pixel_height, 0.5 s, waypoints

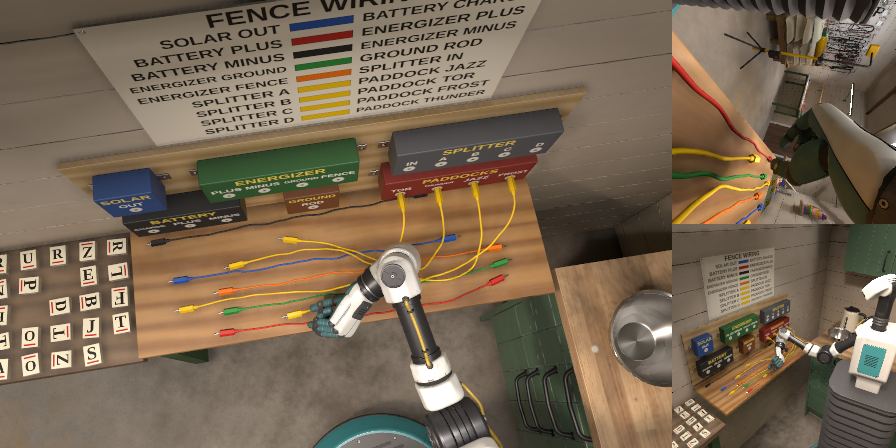R -45 1239 151, -82 56 10, -12 -1 -99, 8, tips 15 30 125, 15 63 126, 7 44 74, -10 40 66, -21 39 59. Base. Camera 1293, 0 96 27, 100 0 0

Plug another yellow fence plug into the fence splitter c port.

R298310044501500499501t500500500i500500500m500500500r500500500l500500500 B500500500
